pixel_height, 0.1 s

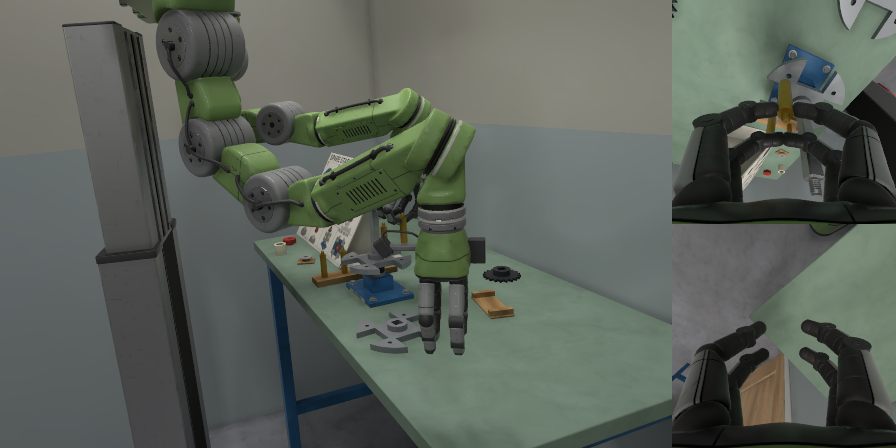R 121 336 671, 0 100 0, 28 0 96, 38, tips 18 -27 146, 18 27 147, -18 27 147, -18 -27 147. L 113 312 1201, -13 98 17, -76 1 -65, 11, tips 19 14 130, 18 -12 131, -18 -6 129, -18 6 129. Base. Camera 485, -2 25 97, 100 8 0

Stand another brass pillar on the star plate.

R445333150500500500501t500500500i500500500m500500500r500500500 L393226160499498500489t500495497i500509495m500506497r500494497 B500500500
